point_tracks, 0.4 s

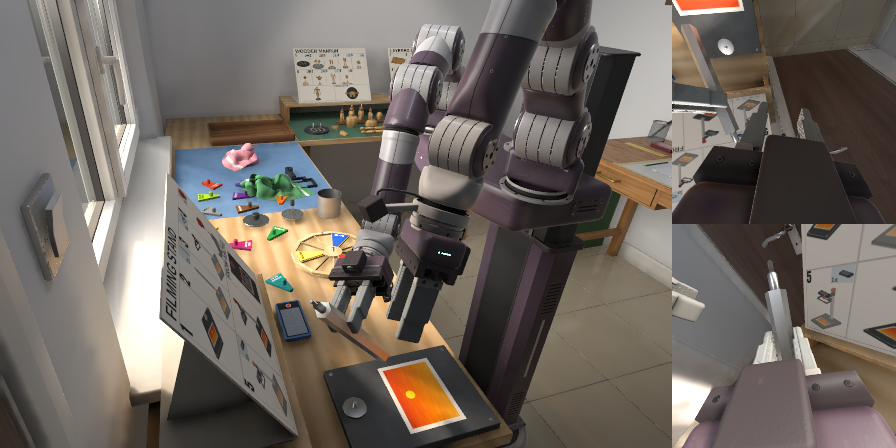R 12 152 685, -33 65 -68, -87 7 49, 27. L 86 122 553, -27 94 21, 10 25 -96, 44. Base. Camera 688, 4 -88 -48
0: (364.6, 265.5, 0.767)
1: (355.9, 321.2, 0.673)
2: (329.7, 320.1, 0.696)
10: (433.2, 230.6, 0.528)
11: (409.7, 332.1, 0.523)
12: (396.9, 308.8, 0.584)
base: (0.000, 0.000, 0.000)

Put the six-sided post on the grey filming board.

0: (355.5, 285.7, 0.797)
1: (357.1, 319.2, 0.682)
2: (344.3, 319.3, 0.684)
10: (432.9, 230.8, 0.528)
11: (409.5, 332.2, 0.523)
12: (396.7, 308.9, 0.584)
